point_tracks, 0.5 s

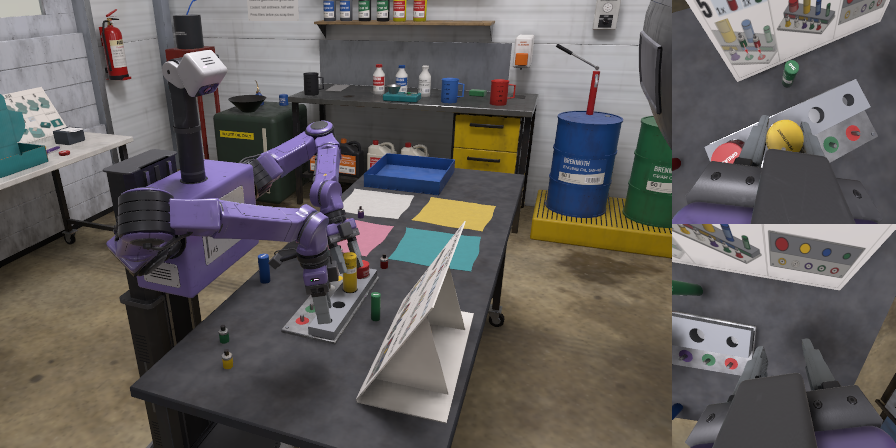R -26 195 1241, 16 91 39, -1 40 -92, 51. L 40 114 1501, 32 94 -8, -83 24 -50, 42. Base. Camera 817, -2 -92 -40
0: (314.0, 262.7, 1.194)
1: (323.7, 301.3, 1.273)
2: (322.8, 318.4, 1.208)
10: (335.3, 223.4, 1.511)
11: (340.2, 268.3, 1.485)
12: (359.0, 261.9, 1.517)
base: (0.000, 0.000, 0.000)

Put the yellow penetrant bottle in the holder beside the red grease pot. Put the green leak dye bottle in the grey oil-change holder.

10: (335.5, 227.8, 1.516)
11: (341.8, 272.1, 1.494)
12: (357.5, 266.6, 1.520)
